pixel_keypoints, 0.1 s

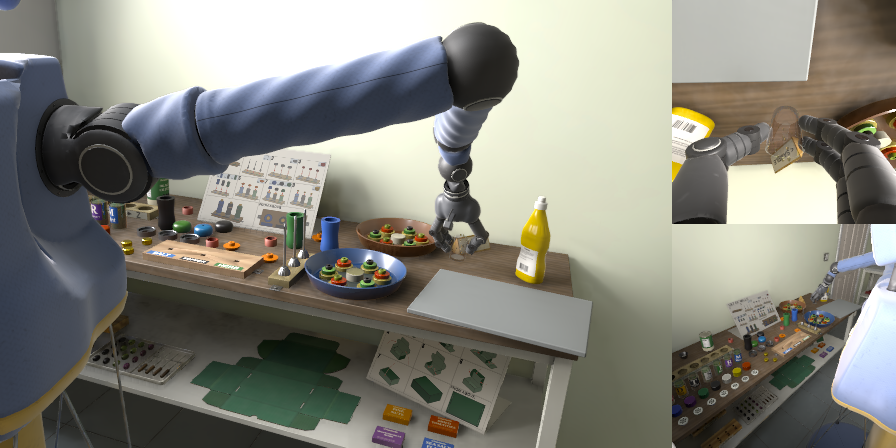R 321 54 1477, 18 71 68, -86 -22 46, 36, tips 0 -29 177, 15 28 178, -15 30 177. Base. Camera 577, 5 -95 -32

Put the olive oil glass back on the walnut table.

R619491503628541507613537501t500508498i500495499m500492498 B500500500
